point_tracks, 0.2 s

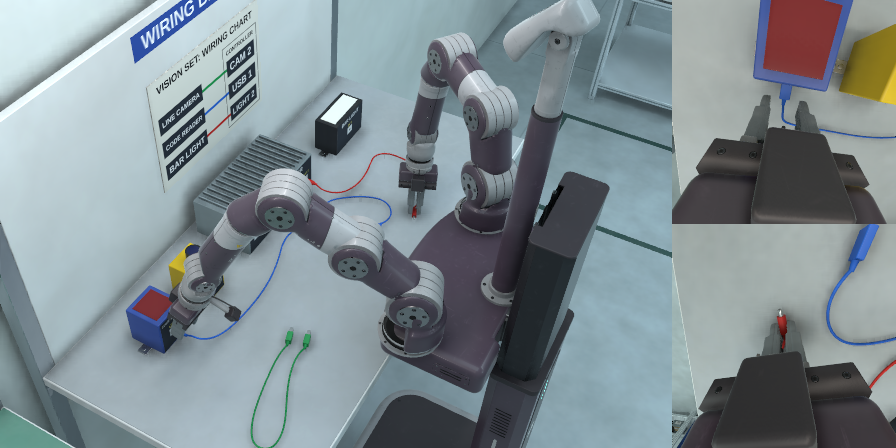R 204 -42 2130, -3 82 57, -100 -7 5, 11. L -325 217 1761, -30 56 78, 48 -61 63, 38. Base. Camera 2312, 2 -70 -71
0: (417.8, 167.1, 2.061)
1: (419.5, 207.2, 2.130)
2: (407.7, 206.4, 2.131)
10: (192.7, 296.9, 1.668)
11: (191.4, 314.9, 1.779)
12: (175.2, 333.5, 1.743)
base: (0.000, 0.000, 0.000)

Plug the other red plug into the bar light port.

0: (417.1, 153.9, 2.044)
1: (416.6, 194.7, 2.113)
2: (408.7, 193.9, 2.114)
10: (192.8, 296.8, 1.668)
11: (191.4, 314.9, 1.779)
12: (175.2, 333.4, 1.743)
